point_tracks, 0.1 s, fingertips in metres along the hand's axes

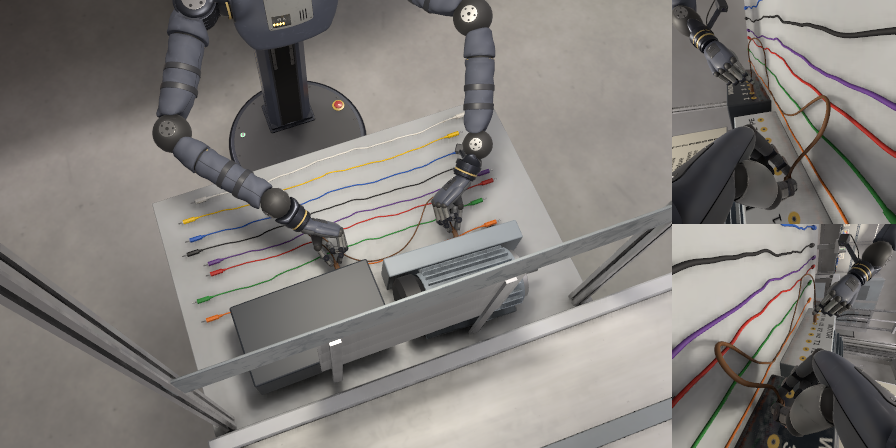R -4 92 1728, 25 92 32, 94 -31 16, 0, tips 15 36 124, 16 58 125, 6 43 74, -10 40 66, -22 39 59. L 302 7 1759, 26 91 32, 95 -29 5, 0, tips 15 -36 125, 16 -56 126, 7 -43 74, -10 -40 66, -21 -39 59. Base. Camera 1688, -2 -38 -93
0: (321.7, 215.8, 1.690)
1: (329.9, 260.5, 1.727)
2: (337.3, 258.0, 1.730)
3 thumb: (0.015, 0.036, 0.124)
4 index: (0.016, 0.058, 0.125)
5 middle: (0.006, 0.043, 0.074)
6 ring: (-0.010, 0.040, 0.066)
7 little: (-0.022, 0.039, 0.059)
10: (441.6, 182.4, 1.720)
11: (455.2, 224.4, 1.759)
12: (447.9, 226.7, 1.758)
13 thumb: (0.015, -0.036, 0.125)
14 index: (0.016, -0.056, 0.126)
15 middle: (0.007, -0.043, 0.074)
16 ring: (-0.010, -0.040, 0.066)
17 little: (-0.021, -0.039, 0.059)
base: (0.000, 0.000, 0.000)

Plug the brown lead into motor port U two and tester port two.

0: (322.1, 216.8, 1.689)
1: (330.3, 261.4, 1.725)
2: (337.7, 258.9, 1.729)
3 thumb: (0.015, 0.037, 0.124)
4 index: (0.016, 0.054, 0.125)
6 ring: (-0.010, 0.041, 0.066)
7 little: (-0.021, 0.039, 0.059)
10: (442.0, 183.4, 1.719)
11: (455.6, 225.4, 1.758)
12: (448.3, 227.7, 1.757)
13 thumb: (0.015, -0.041, 0.124)
14 index: (0.017, -0.050, 0.125)
